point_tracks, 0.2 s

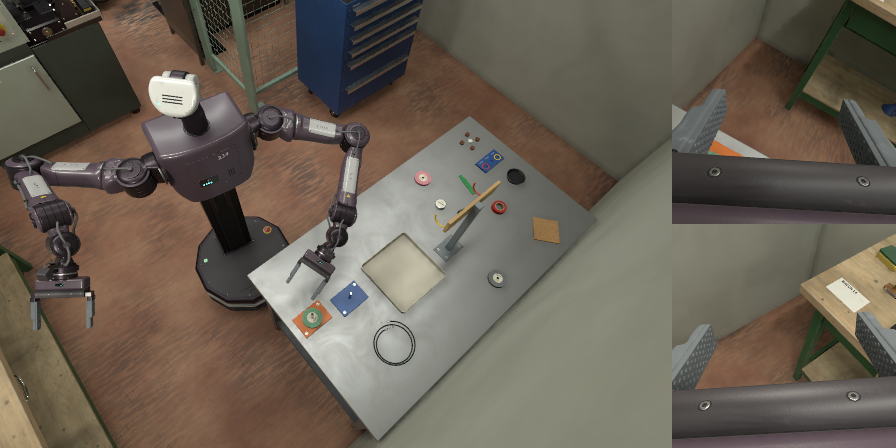R -704 259 1052, -2 100 4, -97 -1 -23, 110. L -114 213 1348, -56 83 -4, -82 -56 -5, 88. Base. Camera 2352, 5 -46 -89
0: (62.3, 276.9, 1.047)
1: (90.6, 322.0, 1.067)
2: (34.0, 324.2, 1.037)
10: (321.0, 257.2, 1.352)
11: (287.0, 278.2, 1.345)
12: (314.1, 296.3, 1.350)
base: (0.000, 0.000, 0.000)

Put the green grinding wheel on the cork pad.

0: (62.4, 277.0, 1.047)
1: (90.6, 322.0, 1.067)
2: (34.0, 324.3, 1.037)
10: (318.4, 257.9, 1.367)
11: (288.1, 283.2, 1.362)
12: (317.2, 296.8, 1.372)
